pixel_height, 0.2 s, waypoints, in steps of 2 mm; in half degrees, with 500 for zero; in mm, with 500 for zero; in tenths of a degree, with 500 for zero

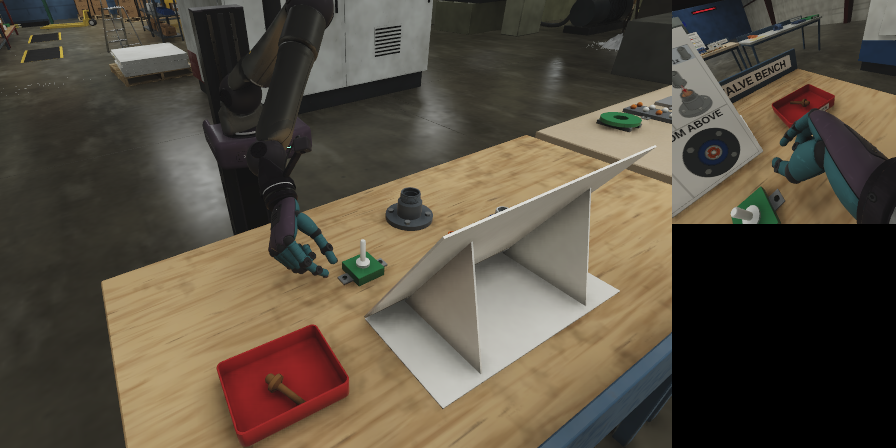R -34 435 520, 70 66 -28, -38 1 -92, 10, tips 15 29 124, 15 65 125, 6 43 75, -10 40 66, -21 39 60. Base. Camera 1374, -2 56 83, 100 4 0

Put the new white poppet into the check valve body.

R337236472497484495501t500500500i500501500m500500500r500500499l500500500 B500501500
